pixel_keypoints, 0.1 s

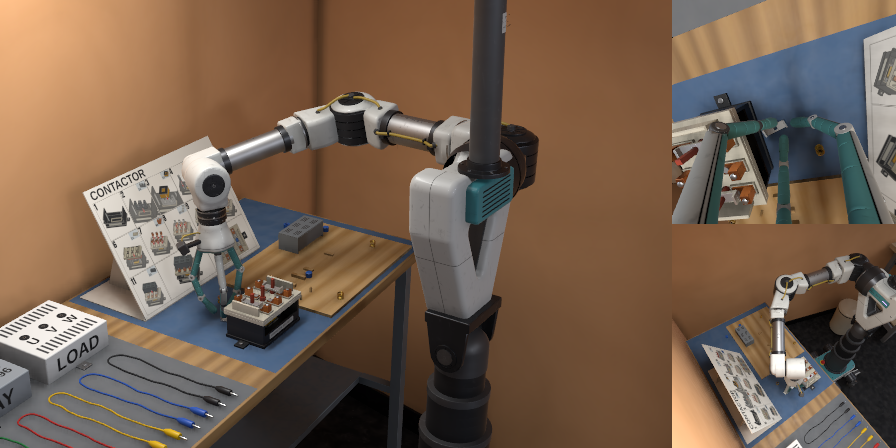R -243 181 2065, 5 92 38, -27 -35 90, 23, tips 0 -18 199, 15 9 199, -15 8 199. Base. Camera 1886, 2 -91 -42

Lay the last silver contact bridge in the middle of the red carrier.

R381556502388638504385627501t500500500i500500500m500500500 B500500500
